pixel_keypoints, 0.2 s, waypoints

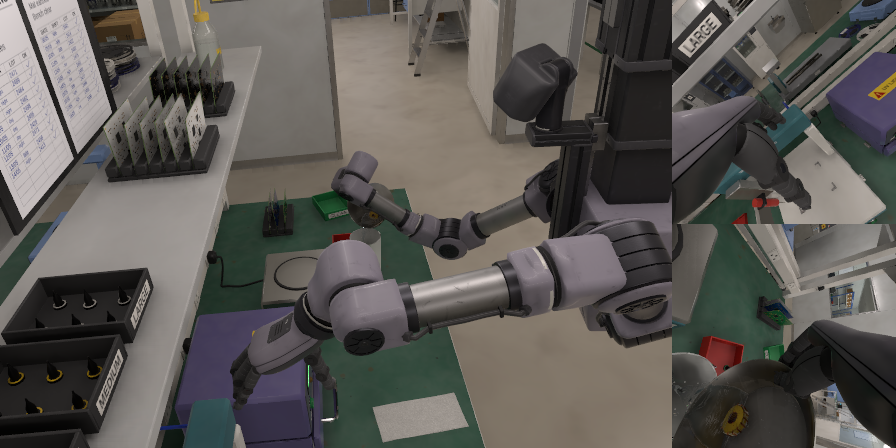R 51 -83 1715, 39 41 83, -84 -22 50, 0, tips 16 41 123, 21 54 125, 5 52 125, -11 46 120, -29 50 110. L -69 224 789, 9 84 53, 99 -3 -11, 96, tips 15 12 123, 26 -105 124, 5 -106 125, -16 -106 122, -40 -102 103. Base. Camera 1083, -9 -84 -53

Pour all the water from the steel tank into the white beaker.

R500434498518460498513458498t504531483i498481491m500491495r500500501l501500500 L438638500 B500500500
